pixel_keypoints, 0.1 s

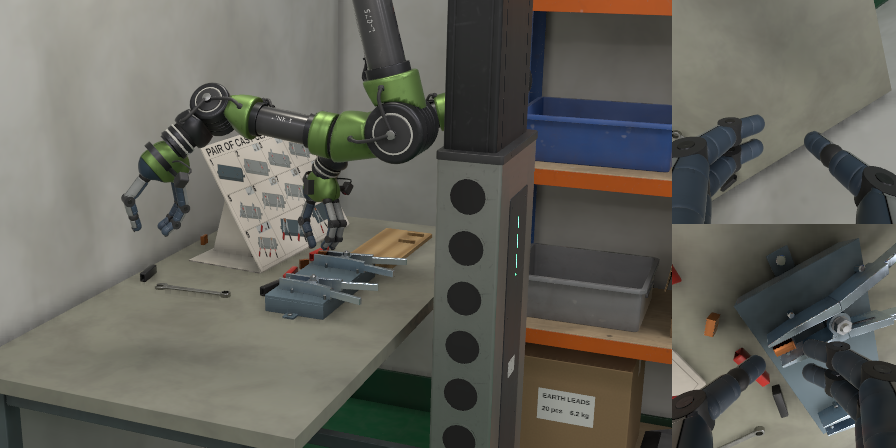R -33 38 2266, -1 100 7, 72 6 -69, 31, tips 0 -25 146, 12 24 147, -12 23 146. L -329 0 1893, -26 91 32, -86 -6 -51, 34, tips 0 26 146, 12 -25 147, -12 -25 147. Base. Camera 1549, 0 -96 -28

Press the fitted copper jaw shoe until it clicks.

R484436497477518502491522496t500499499i500500500m500500500 L330405500301497499332500501t500500500i500500500m500499500
